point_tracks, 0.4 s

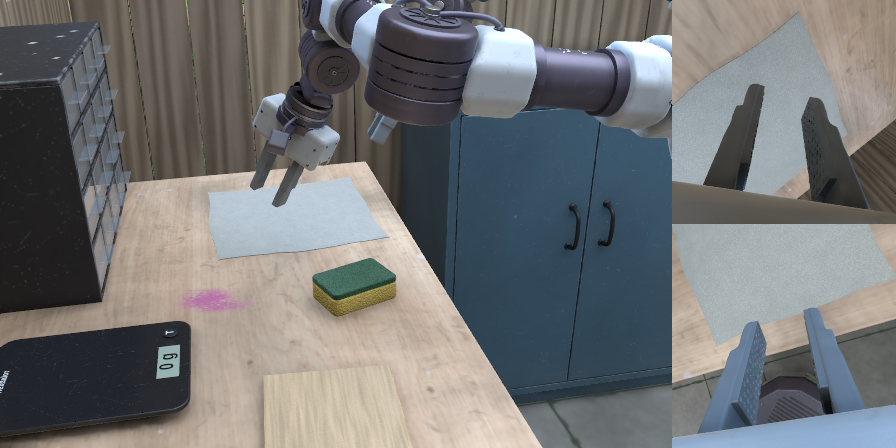R 62 -137 1188, -48 84 26, -9 -34 94, 33. L -100 -41 1054, -40 75 52, -76 -59 27, 32. Camera 495, -3 -90 -42
0: (410.9, 72.9, 1.156)
1: (375.6, 142.5, 1.163)
2: (371.2, 135.0, 1.212)
10: (296.8, 126.4, 0.991)
11: (252.7, 184.5, 1.061)
12: (279.3, 205.4, 1.047)

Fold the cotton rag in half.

0: (398.8, 102.6, 1.170)
1: (360.2, 169.0, 1.174)
2: (353.5, 159.1, 1.221)
10: (267.5, 118.7, 1.069)
11: (229.1, 179.8, 1.128)
12: (243.1, 197.2, 1.093)
